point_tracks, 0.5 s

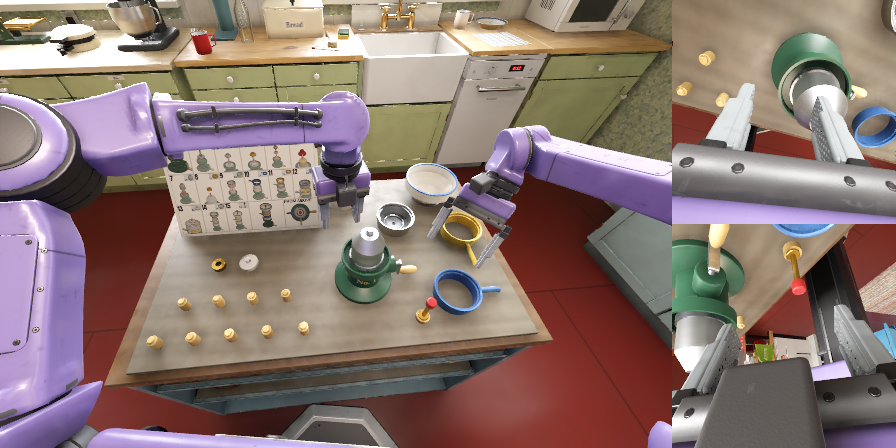R 247 47 544, -39 85 36, 73 52 -45, 94. L 9 -14 545, 0 64 77, 97 -20 16, 56. Base. Camera 642, 0 -65 -76
0: (489.6, 193.7, 0.501)
1: (430.3, 230.9, 0.569)
2: (481.9, 261.8, 0.518)
10: (340.0, 170.1, 0.453)
11: (356.8, 212.8, 0.551)
12: (321.4, 219.9, 0.539)
base: (0.000, 0.000, 0.000)

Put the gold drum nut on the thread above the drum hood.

0: (454.8, 210.3, 0.596)
1: (395.3, 220.5, 0.625)
2: (425.9, 257.1, 0.558)
10: (273.3, 190.2, 0.509)
11: (297.7, 223.0, 0.613)
12: (266.7, 235.8, 0.588)
